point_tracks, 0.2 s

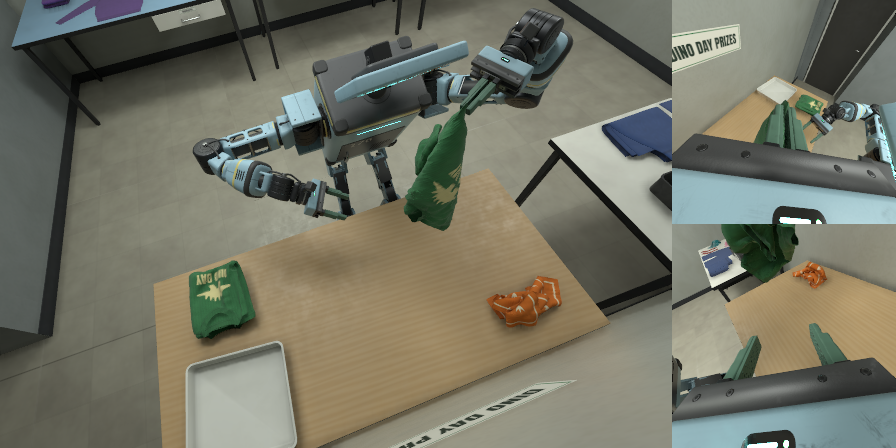R 25 -56 998, 93 26 26, -12 87 -47, 68. L 281 -250 655, -67 74 4, -66 -63 41, 5. Base. Camera 1131, -7 -49 -87
0: (307.3, 195.0, 0.968)
1: (344.1, 194.2, 1.019)
2: (341.2, 217.4, 0.977)
10: (506.8, 62.5, 0.651)
11: (462.6, 102.6, 0.660)
12: (472.4, 108.1, 0.650)
base: (0.000, 0.000, 0.000)

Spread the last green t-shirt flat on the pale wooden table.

0: (307.2, 195.0, 0.968)
1: (344.0, 194.2, 1.019)
2: (341.1, 217.4, 0.977)
10: (506.6, 62.3, 0.651)
11: (462.1, 102.2, 0.660)
12: (472.6, 108.2, 0.650)
base: (-0.001, -0.035, 0.002)
